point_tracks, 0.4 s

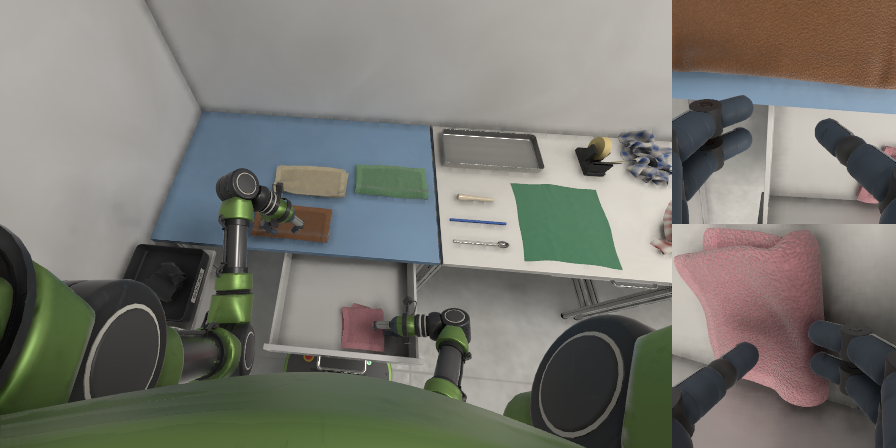R 145 329 924, -49 35 80, 87 30 40, 32, tips 0 -25 145, 12 24 146, -12 24 146. L -153 14 869, 0 41 91, 99 9 -4, 40, tips 0 29 145, 12 -28 147, -12 -28 146. Base. Head 6 63. Camera 1692, 0 -45 -89
0: (407.1, 324.8, 0.828)
1: (374.3, 326.3, 0.914)
2: (387.8, 328.9, 0.935)
3: (0.000, -0.025, 0.145)
4: (0.012, 0.024, 0.146)
5: (-0.012, 0.024, 0.146)
10: (275.8, 209.5, 0.759)
11: (293.4, 228.6, 0.868)
12: (273.4, 226.7, 0.870)
13: (0.000, 0.029, 0.145)
14: (0.012, -0.028, 0.147)
15: (-0.012, -0.028, 0.146)
base: (0.000, 0.000, 0.000)
head: (0.101, 1.100)

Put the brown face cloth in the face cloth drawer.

0: (406.4, 323.9, 0.818)
1: (374.2, 325.7, 0.906)
2: (388.0, 328.3, 0.925)
5: (-0.012, 0.025, 0.146)
10: (275.8, 209.5, 0.759)
11: (293.3, 228.6, 0.867)
12: (273.4, 226.7, 0.870)
13: (0.000, 0.030, 0.146)
14: (0.012, -0.029, 0.147)
15: (-0.012, -0.029, 0.147)
head: (0.103, 1.100)
